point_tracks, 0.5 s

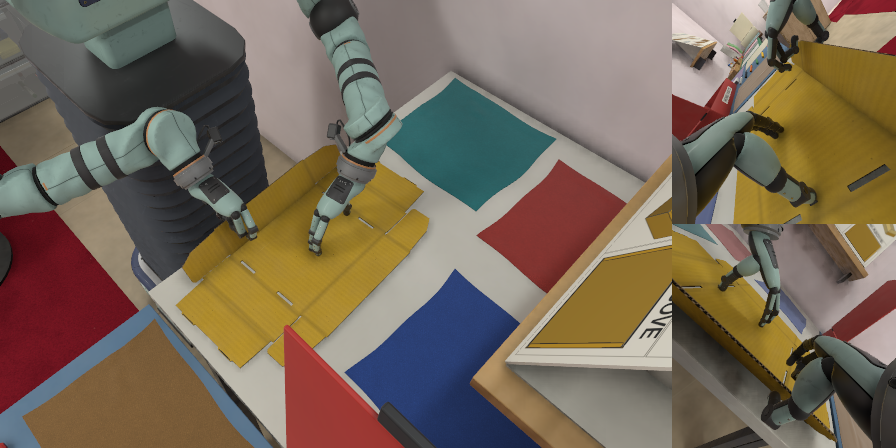R -163 13 913, 15 68 72, 70 43 -56, 27, tips 13 12 91, 13 67 92, 5 37 63. L -8 8 937, 0 60 80, 58 -65 49, 81, tips 13 8 103, 18 -89 104, 3 -90 105. Base. Camera 780, -1 -58 -81
0: (218.0, 178.8, 0.827)
1: (231.3, 224.7, 0.926)
2: (248.0, 237.0, 0.900)
3: (0.013, 0.012, 0.091)
4: (0.013, 0.067, 0.092)
5: (0.005, 0.037, 0.063)
10: (329.7, 182.8, 0.841)
11: (346.8, 209.5, 0.962)
12: (313.2, 247.2, 0.913)
13: (0.013, 0.008, 0.103)
14: (0.018, -0.089, 0.104)
15: (0.003, -0.090, 0.105)
base: (0.000, 0.000, 0.000)

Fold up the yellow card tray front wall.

0: (236.3, 190.4, 0.799)
1: (240.3, 228.9, 0.906)
2: (258.5, 244.4, 0.885)
3: (0.014, 0.012, 0.091)
4: (0.013, 0.066, 0.092)
10: (329.7, 185.6, 0.848)
11: (345.3, 212.6, 0.966)
12: (315.6, 246.4, 0.924)
13: (0.014, 0.006, 0.103)
15: (0.004, -0.081, 0.106)
